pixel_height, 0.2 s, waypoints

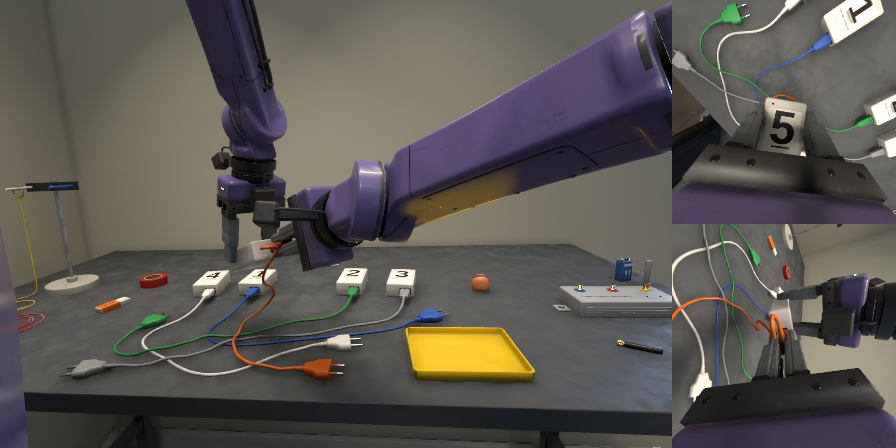R -80 120 507, -59 36 72, -19 -93 31, 10. L -149 144 576, -16 98 15, 78 4 62, 54. Camera 287, -1 18 98, 100 4 0

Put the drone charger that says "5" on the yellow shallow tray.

R284244167499500500513 L248248145500500499490
